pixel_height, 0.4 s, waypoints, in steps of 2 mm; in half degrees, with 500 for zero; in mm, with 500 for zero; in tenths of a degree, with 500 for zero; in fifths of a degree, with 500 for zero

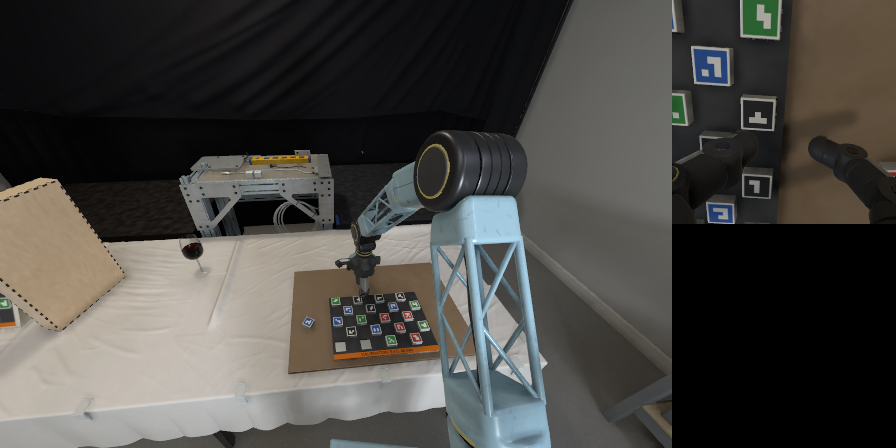R 97 759 642, -1 100 -1, -11 0 99, 41, tips 0 -33 176, 30 106 171, 0 31 178, -30 106 171. Base. Head 5 35. Camera 1584, 0 58 82, 100 0 0

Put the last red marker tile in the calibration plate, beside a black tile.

R368262406500492499501t500500500i500518486m500500500r500518486 B500500500
